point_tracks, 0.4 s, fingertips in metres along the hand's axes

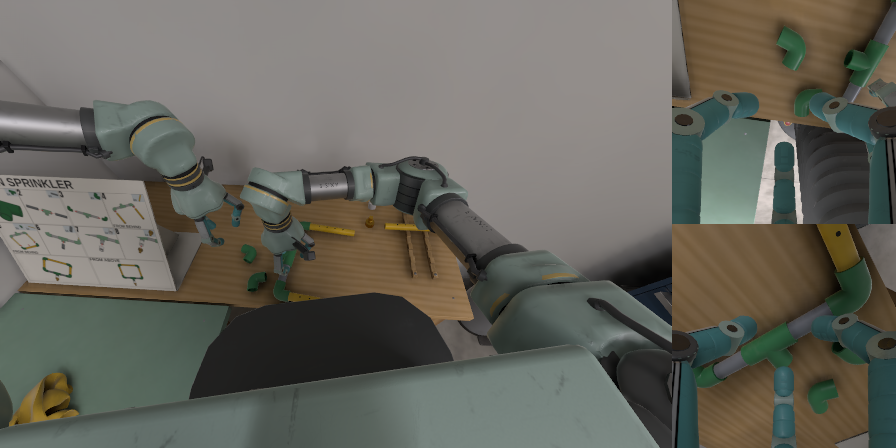R -119 87 585, 0 61 79, -95 24 -18, 49, tips 0 -32 147, 28 16 147, -28 16 146. L -268 11 524, 0 60 80, 80 -48 36, 46, tips 0 31 146, 27 -15 147, -27 -15 146. Base. Head -7 53. Camera 600, 0 -60 -80
0: (280.4, 229.5, 0.490)
1: (302.3, 252.9, 0.591)
2: (276.3, 259.9, 0.579)
3 thumb: (0.000, -0.032, 0.147)
4 index: (0.028, 0.016, 0.147)
5 middle: (-0.028, 0.016, 0.146)
10: (195.0, 191.0, 0.428)
11: (234.2, 221.0, 0.536)
12: (206.4, 234.6, 0.512)
13 thumb: (0.000, 0.031, 0.146)
14 index: (0.027, -0.015, 0.147)
15 middle: (-0.027, -0.015, 0.146)
base: (0.000, 0.000, 0.000)
head: (-0.119, 0.919)

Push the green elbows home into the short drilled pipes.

0: (271.2, 217.9, 0.506)
1: (294.1, 246.0, 0.601)
2: (268.7, 245.0, 0.603)
3 thumb: (0.000, -0.033, 0.146)
10: (195.3, 191.0, 0.429)
11: (234.3, 221.1, 0.536)
12: (206.6, 234.6, 0.513)
13 thumb: (0.000, 0.032, 0.146)
14 index: (0.027, -0.015, 0.146)
15 middle: (-0.026, -0.015, 0.146)
head: (-0.121, 0.919)
